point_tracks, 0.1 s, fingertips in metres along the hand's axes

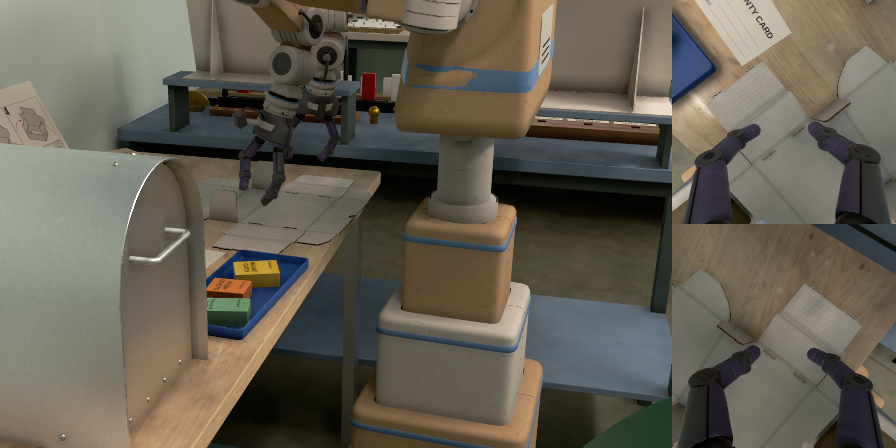R -62 -147 1919, -20 82 53, 95 2 32, 55, tips 0 -36 146, 0 35 146. L -147 -61 1672, -30 92 24, -60 -38 71, 55, tips 0 36 146, 0 -36 147. Base. Camera 580, 2 -94 -33
0: (316.0, 101.2, 1.856)
1: (287.9, 151.8, 1.907)
2: (322.0, 153.5, 1.931)
3 thumb: (0.000, -0.036, 0.146)
4 index: (0.000, 0.035, 0.146)
10: (273.0, 126.8, 1.643)
11: (243.3, 182.2, 1.698)
12: (265.5, 196.8, 1.645)
13 thumb: (0.000, 0.036, 0.146)
14 index: (0.000, -0.036, 0.147)
base: (0.000, 0.000, 0.000)

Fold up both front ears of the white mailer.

0: (339.9, 111.3, 1.856)
1: (311.5, 161.8, 1.907)
2: (345.6, 163.1, 1.931)
10: (296.6, 140.3, 1.627)
11: (266.1, 196.2, 1.682)
12: (289.5, 211.1, 1.629)
